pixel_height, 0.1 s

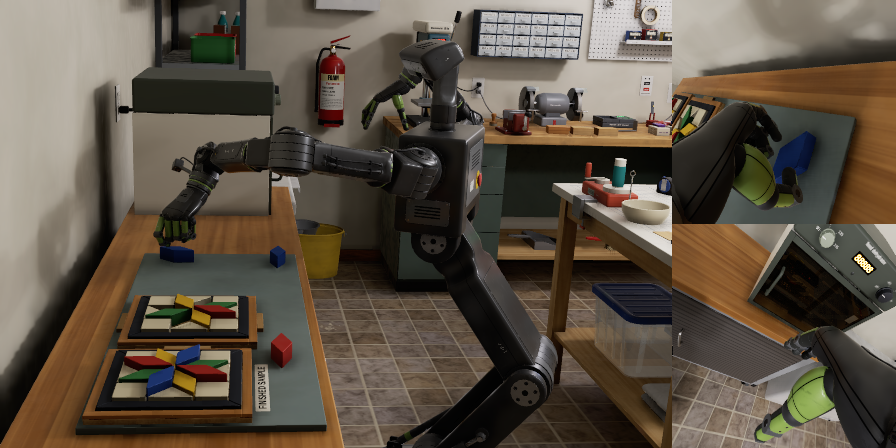R 160 355 2503, 1 100 0, -100 1 5, 96, tips 15 -12 123, 21 106 124, 4 106 125, -13 107 122, -28 104 102. L -349 569 1908, 0 100 0, 60 0 80, 21, tips 17 -21 107, 17 -72 107, 7 -43 74, -10 -40 66, -21 -39 59. Base. Camera 615, 1 25 97, 100 -4 0

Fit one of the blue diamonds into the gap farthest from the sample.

R385125260500500500500t500500500 L176248041500500500501t500499500i500500500m500500500r500499499l500500500
